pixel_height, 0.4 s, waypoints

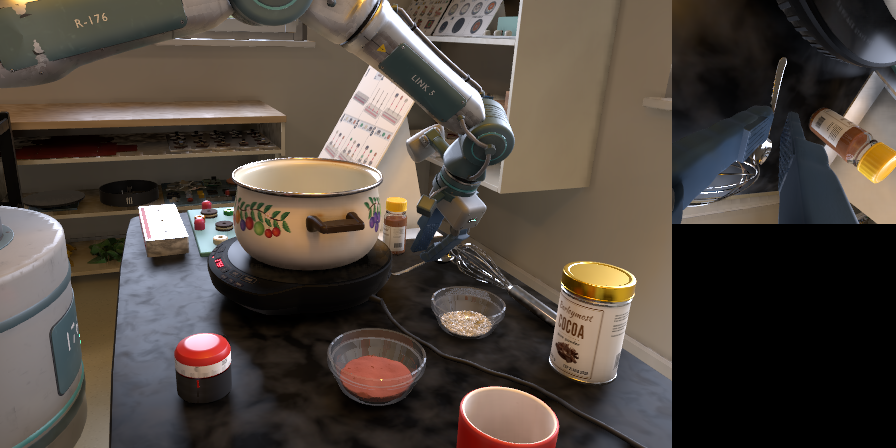R 159 356 937, -25 88 40, -46 -47 75, 13. Base. Camera 397, 1 32 95, 100 -2 0

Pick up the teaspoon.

R426255020500501500500 B500500500
